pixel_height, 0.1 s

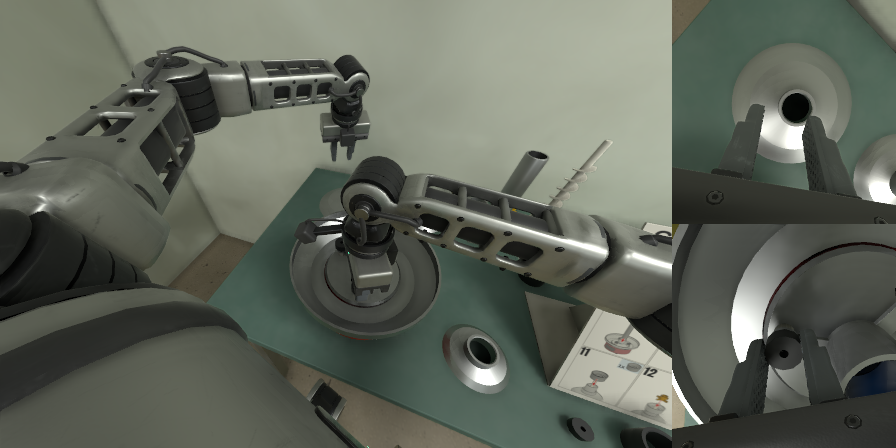R 41 361 205, -1 100 0, -14 0 99, 26. L 15 304 573, -5 94 34, 99 -1 17, 32. Base. Head 35 45. Camera 494, 0 71 71, 100 0 0

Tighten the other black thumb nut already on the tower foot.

R359284134500559500474 L341154190
